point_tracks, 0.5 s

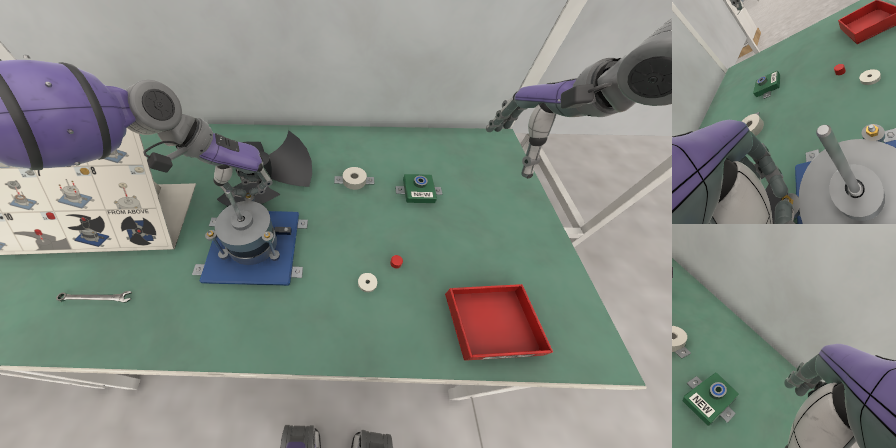R 301 -134 492, 0 57 82, -15 -81 56, 96, tips 15 -12 123, 21 106 124, 4 106 125, -13 107 122. L -176 -58 582, -4 63 78, -95 23 -23, 0, tips 18 -35 106, 19 -55 108, 7 -45 66, -10 -41 58. Base. Head 4 55. Camera 536, 0 -57 -82
0: (553.0, 76.7, 0.393)
1: (527.1, 169.3, 0.459)
2: (493.5, 125.0, 0.525)
3: (0.015, -0.012, 0.123)
4: (0.021, 0.106, 0.124)
5: (0.004, 0.106, 0.125)
6: (-0.013, 0.107, 0.122)
10: (234.9, 145.2, 0.488)
11: (243.7, 195.6, 0.579)
12: (253.8, 193.5, 0.584)
13: (0.018, -0.035, 0.106)
14: (0.019, -0.055, 0.108)
15: (0.007, -0.045, 0.066)
16: (-0.010, -0.041, 0.058)
base: (0.000, 0.000, 0.000)
head: (0.075, 0.962)

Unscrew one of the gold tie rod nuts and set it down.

0: (552.7, 76.7, 0.394)
1: (526.9, 169.3, 0.459)
2: (493.4, 125.0, 0.525)
10: (230.3, 145.7, 0.489)
11: (243.7, 198.1, 0.577)
12: (251.1, 192.5, 0.587)
13: (0.018, -0.037, 0.105)
14: (0.020, -0.052, 0.106)
